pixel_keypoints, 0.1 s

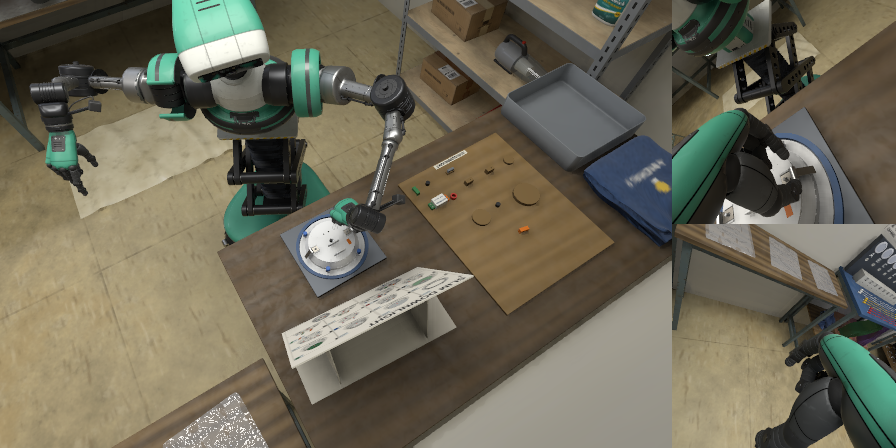R -664 -126 1085, 3 50 87, 2 87 -50, 55, tips 15 -1 125, 15 94 125, 6 43 74, -10 40 66, -22 39 60. L 46 0 1146, 6 49 87, 51 74 -45, 13, tips 15 -26 124, 15 -68 125, 7 -42 71, -10 -42 63, -22 -40 57. Base. Camera 1870, -3 -50 -87

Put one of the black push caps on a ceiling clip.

R227385500258413498251444502t500500500i500500501m500500500r500500500l500500500 L524449492527488495521479491t500498500i500503500m500498503r500502503l501501503 B500500500
